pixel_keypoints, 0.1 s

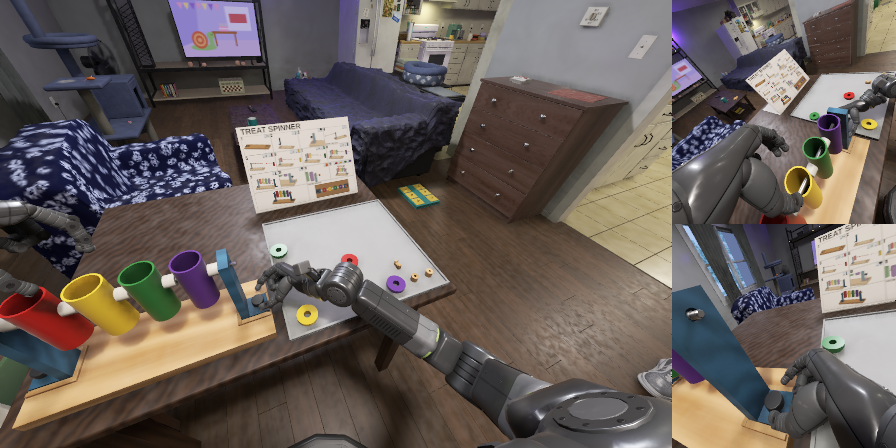R -182 172 586, -77 62 14, -38 -63 68, 25, tips 14 17 124, 15 71 125, 6 43 74, -10 40 66, -22 39 60. L -401 58 344, 21 74 64, -23 68 -70, 60, tips 15 -9 125, 24 -84 126, 6 -85 126, -10 -40 66, -22 -39 60. Base. Head -21 37. Camera 579, 3 -74 -67

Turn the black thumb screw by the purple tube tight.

R456569477420623482418603475t502506500i500501500m500500500r500500500l501501499 L128458500186598495249527504t500500500i500500500m500500500r500500500l500500500 B500500501
